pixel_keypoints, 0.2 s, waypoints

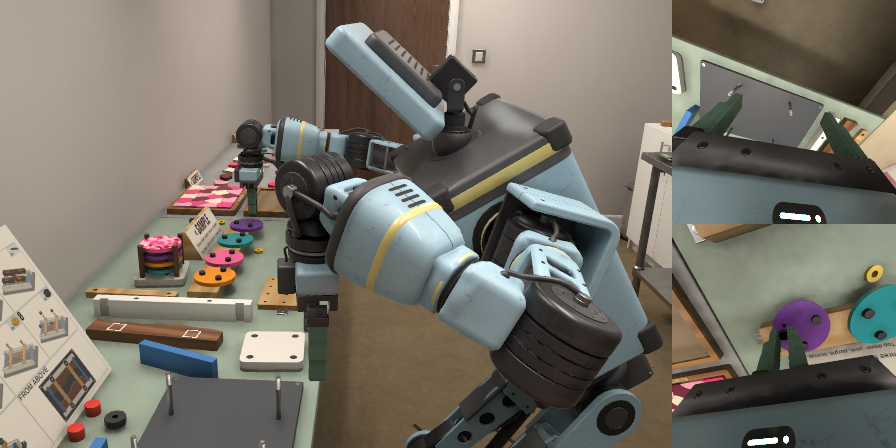R -230 -42 1785, -1 95 32, -5 32 -95, 12. L -27 152 809, -1 95 31, 10 31 -94, 110. Base. Camera 604, 2 -95 -32

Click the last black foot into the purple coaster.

R415421503418482499416485505 L478546499481719500475643500 B500500500
